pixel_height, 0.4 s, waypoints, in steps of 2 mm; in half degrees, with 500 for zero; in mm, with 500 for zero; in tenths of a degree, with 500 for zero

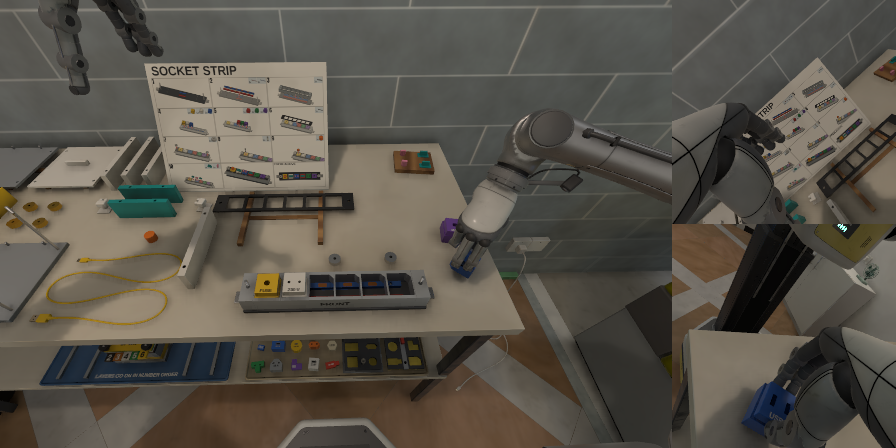R 265 465 326, 0 100 1, -67 0 -74, 34, tips 14 24 134, 26 74 136, 6 74 135, -11 43 67. L -264 129 377, 0 100 0, -14 0 -99, 104, tips 9 10 133, 25 -112 135, 7 -113 135, -11 -113 131. Base. Camera 1363, 0 75 66, 100 0 0

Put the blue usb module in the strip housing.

R479236477500500500485t503529492i498484496m500486496r500501495 L118061617t500500500 B500500500
